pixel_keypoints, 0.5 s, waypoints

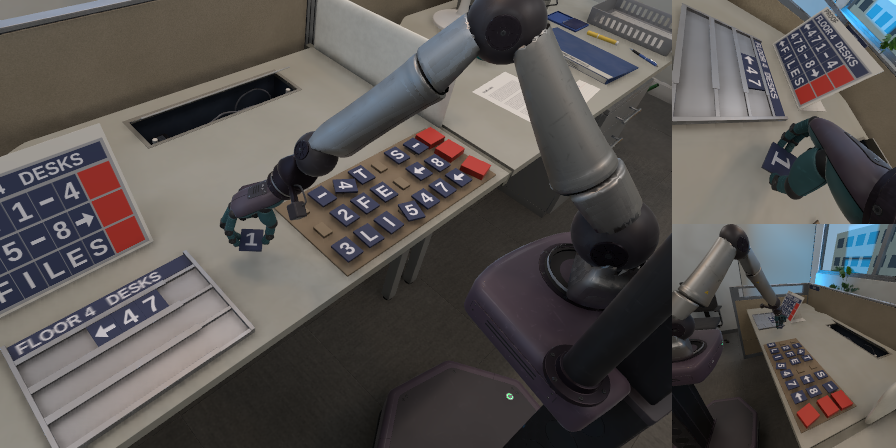R -166 28 965, -10 69 72, -100 -5 -8, 39, tips 15 20 124, 24 74 125, 6 74 125, -10 43 56, -22 42 51. Base. Camera 794, 10 -69 -72

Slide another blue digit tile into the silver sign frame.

R349493436368553451345568433t501512498i499494499m500495498r500500500l501499500 B500500500
